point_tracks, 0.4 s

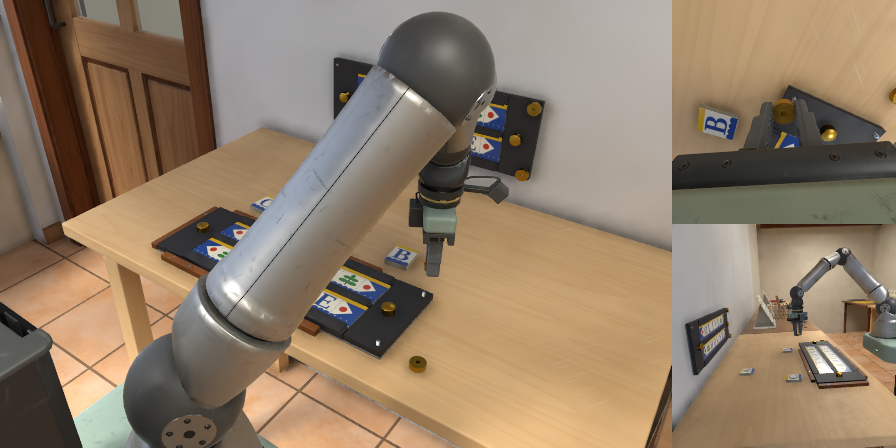R 159 65 986, 0 85 53, -9 53 -84, 23. Base. Camera 1512, 0 -85 -53
0: (438.4, 199.1, 0.922)
1: (431.1, 254.9, 1.004)
2: (432.2, 270.1, 0.967)
base: (0.000, 0.000, 0.000)

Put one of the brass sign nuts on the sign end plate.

0: (434.0, 203.6, 0.916)
1: (422.6, 264.0, 0.986)
2: (432.0, 269.5, 0.974)
